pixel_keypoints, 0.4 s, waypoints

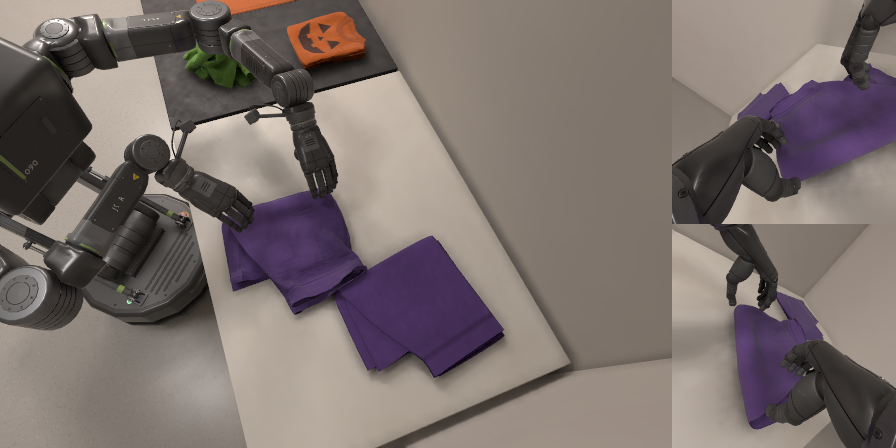R -233 -29 890, 13 46 88, 93 25 -27, 59, tips 15 10 125, 21 84 125, 4 84 126, -13 84 122, -27 86 110. L -58 -97 931, 5 56 83, -37 -76 54, 53, tips 15 -13 124, 21 -81 125, 4 -81 126, -13 -81 122, -27 -83 109. Base. Camera 1682, 2 -42 -91

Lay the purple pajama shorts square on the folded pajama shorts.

R379421523387457523413479513t500500500i500500500m500500500r500500500l500499500 L469385500469422502480457498t500500500i500500500m500500500l500500500 B500500500
